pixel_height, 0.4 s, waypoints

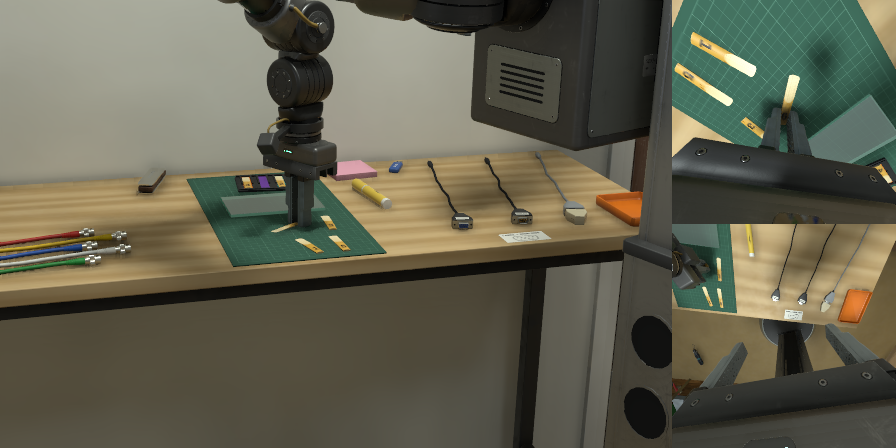R 231 249 1592, 0 100 0, 81 0 58, 110. L -48 543 1594, 0 100 0, -72 0 69, 11. Base. Camera 555, 0 33 94, 100 -1 0

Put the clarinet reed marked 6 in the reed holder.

R495022306 L299211019500500500497 B500500500
